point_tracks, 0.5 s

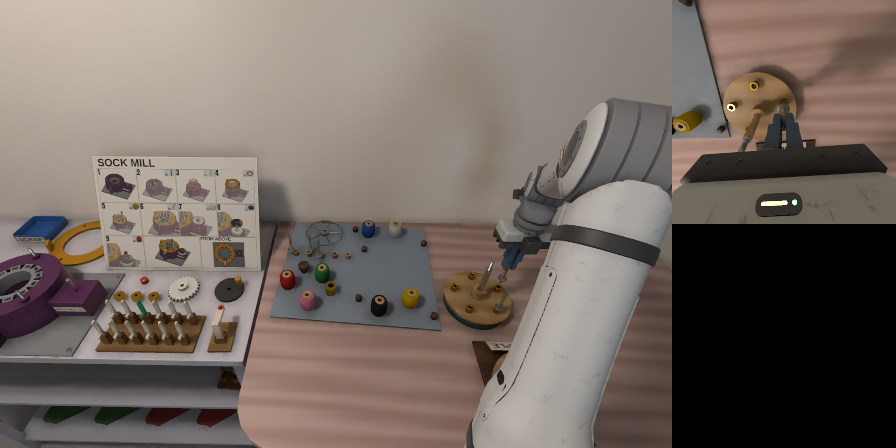R 417 96 792, 0 76 66, 100 1 -2, 6. Base. Camera 721, 0 -76 -65
0: (527.3, 225.3, 0.713)
1: (503.0, 262.7, 0.792)
2: (513.7, 262.8, 0.792)
base: (0.000, 0.000, 0.000)

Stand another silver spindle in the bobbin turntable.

0: (524.8, 231.3, 0.722)
1: (502.1, 267.7, 0.800)
2: (510.4, 267.8, 0.800)
